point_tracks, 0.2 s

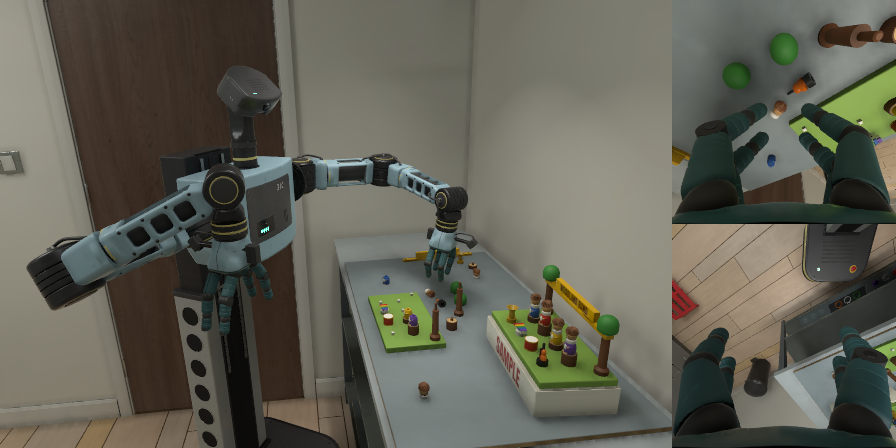R -172 148 820, 4 95 31, 42 -30 86, 112, tips 19 -66 131, 19 66 131, -19 66 131, -19 -66 131. L 295 137 1333, -7 92 38, -54 28 -79, 35, tips 19 26 131, 19 -25 131, -19 -26 131, -19 26 131. Base. Camera 652, -5 -95 -30
0: (230.5, 242.8, 0.783)
1: (214.1, 324.2, 0.763)
2: (259.1, 290.7, 0.876)
3: (0.019, -0.066, 0.131)
4: (0.019, 0.066, 0.131)
5: (-0.019, 0.066, 0.131)
6: (-0.019, -0.066, 0.131)
10: (444.1, 232.4, 1.288)
11: (434.0, 274.0, 1.311)
12: (440.8, 267.1, 1.355)
13: (0.019, 0.026, 0.131)
14: (0.019, -0.025, 0.131)
15: (-0.019, -0.026, 0.131)
16: (-0.019, 0.026, 0.131)
base: (0.000, 0.000, 0.000)

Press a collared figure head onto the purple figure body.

0: (230.5, 242.7, 0.783)
1: (214.1, 324.1, 0.763)
2: (259.0, 290.5, 0.876)
10: (442.1, 235.1, 1.291)
11: (432.0, 276.4, 1.316)
12: (441.3, 270.0, 1.356)
13: (0.019, 0.025, 0.131)
14: (0.019, -0.026, 0.131)
